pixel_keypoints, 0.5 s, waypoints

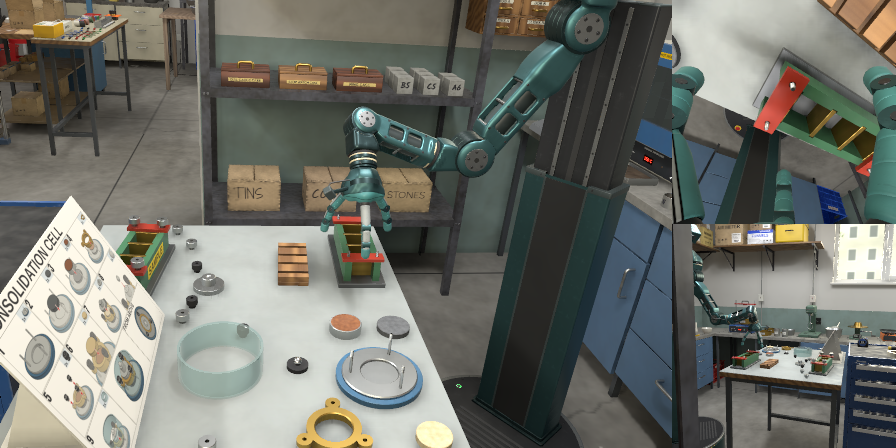R 52 23 1314, -5 90 43, -12 -44 89, 148, tips 0 -85 152, 73 42 153, -73 42 153. Base. Camera 1538, 7 -90 -42

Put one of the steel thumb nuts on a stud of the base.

R524442498527542499516492499t500501501i500500500m500500500 B607502522
